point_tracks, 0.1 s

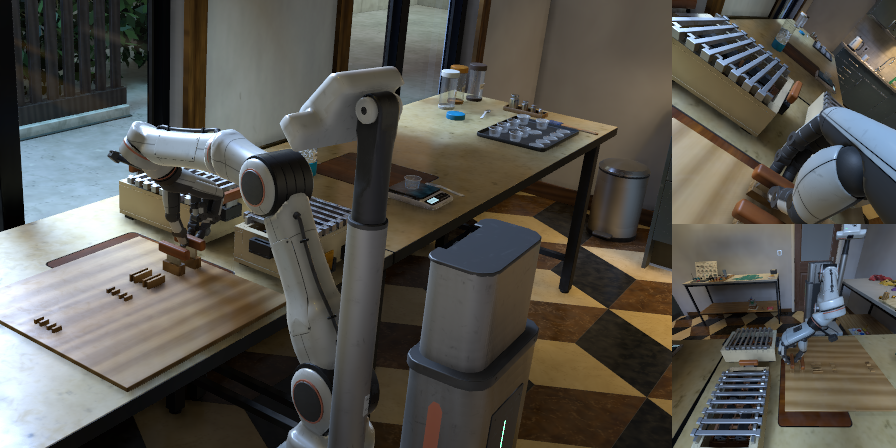R -327 28 1959, -3 91 42, 58 -33 75, 12, tips 21 49 176, 34 82 178, 10 82 178, -14 58 83, -30 57 75. Base. Camera 867, 8 -92 -38
0: (186.8, 185.9, 1.908)
1: (183.8, 237.8, 1.947)
2: (193.8, 233.0, 1.971)
3: (0.021, 0.049, 0.176)
4: (0.034, 0.082, 0.178)
5: (0.010, 0.082, 0.178)
6: (-0.014, 0.058, 0.083)
7: (-0.030, 0.057, 0.075)
base: (0.000, 0.000, 0.000)

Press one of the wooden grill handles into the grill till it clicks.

0: (187.8, 171.8, 1.897)
1: (186.6, 223.4, 1.941)
2: (193.0, 220.4, 1.956)
3: (0.025, 0.084, 0.161)
4: (0.031, 0.065, 0.171)
5: (0.008, 0.065, 0.170)
6: (-0.015, 0.059, 0.081)
7: (-0.030, 0.058, 0.073)
